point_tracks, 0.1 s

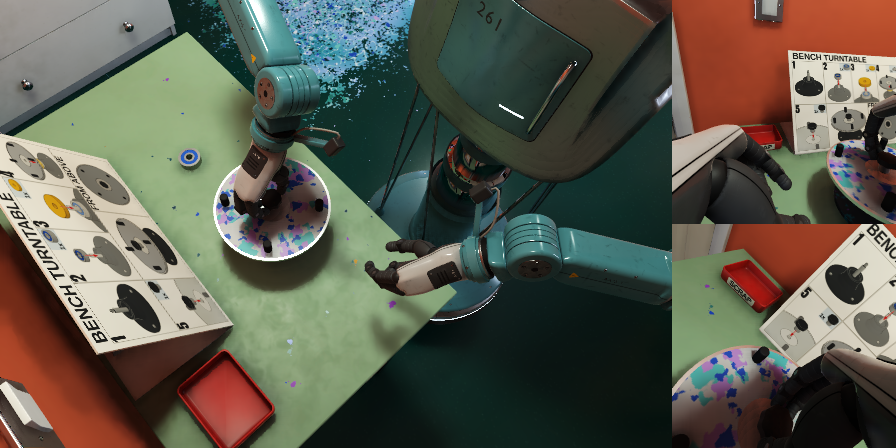R -109 -43 873, 11 27 96, -72 68 -11, 28, tips 15 25 124, 23 68 125, 6 67 125. L 71 51 805, -53 -18 83, 71 -62 32, 17, tips 15 -24 124, 15 -69 125, 6 -43 74. Base. Camera 899, 4 -41 -91
0: (250.6, 170.7, 0.758)
1: (280.2, 187.6, 0.876)
2: (259.1, 207.0, 0.870)
3: (0.015, 0.025, 0.124)
4: (0.023, 0.068, 0.125)
5: (0.006, 0.067, 0.125)
10: (434.9, 276.4, 0.705)
11: (389.6, 248.2, 0.811)
12: (372.9, 263.9, 0.799)
13: (0.015, -0.024, 0.124)
14: (0.015, -0.069, 0.125)
15: (0.006, -0.043, 0.074)
base: (0.000, 0.000, 0.000)

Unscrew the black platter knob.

0: (258.8, 174.9, 0.756)
1: (273.6, 188.1, 0.877)
2: (267.2, 206.3, 0.870)
3: (0.016, 0.044, 0.119)
4: (0.022, 0.059, 0.123)
5: (0.006, 0.060, 0.122)
10: (434.8, 276.5, 0.705)
11: (389.4, 248.4, 0.811)
12: (372.8, 264.0, 0.799)
14: (0.015, -0.069, 0.126)
